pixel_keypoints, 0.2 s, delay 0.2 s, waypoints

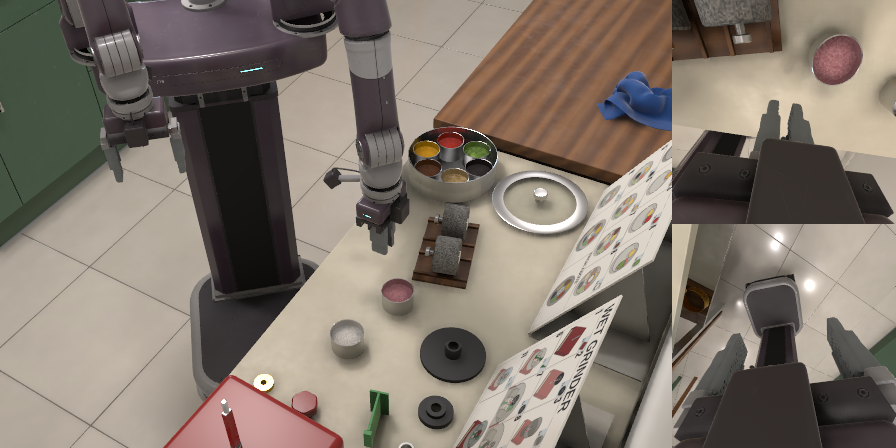R -313 -95 1298, 5 72 69, -98 15 -8, 94. L 84 33 1379, 6 71 70, -52 62 -59, 13. Camera 1070, -5 -72 -69

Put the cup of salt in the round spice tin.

R298327500348407500281421500 L522513446520597449529578450
